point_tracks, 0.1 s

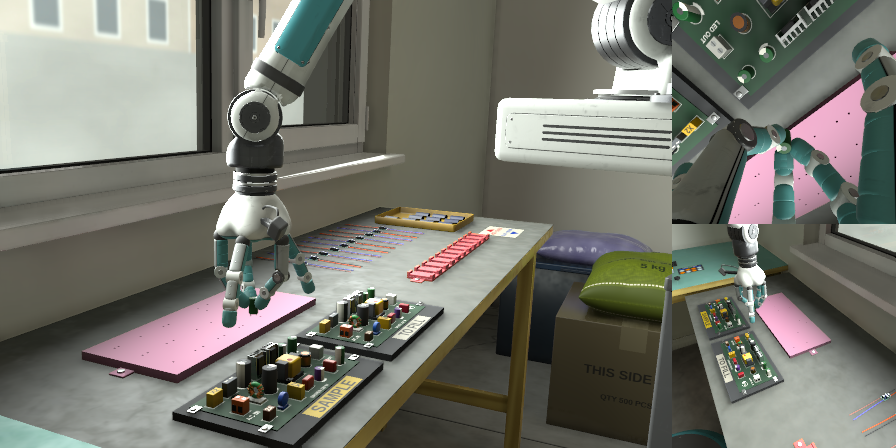R -115 104 953, -3 98 18, -86 -12 49, 8, tips 0 -11 146, 89 -29 145, 7 10 146, -7 10 146, -94 -30 144. Camera 348, 3 -98 -18
0: (253.8, 212.5, 0.931)
1: (260.8, 298.8, 0.946)
2: (244.9, 295.3, 0.960)
3: (0.000, -0.011, 0.146)
4: (0.089, -0.029, 0.145)
5: (0.007, 0.010, 0.146)
6: (-0.007, 0.010, 0.146)
7: (-0.094, -0.030, 0.144)

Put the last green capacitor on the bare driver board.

0: (288.1, 209.3, 0.965)
1: (290.6, 292.6, 0.980)
2: (283.5, 289.2, 0.996)
3: (0.000, 0.002, 0.139)
5: (0.001, 0.001, 0.140)
6: (-0.001, 0.000, 0.140)
7: (-0.093, -0.030, 0.144)
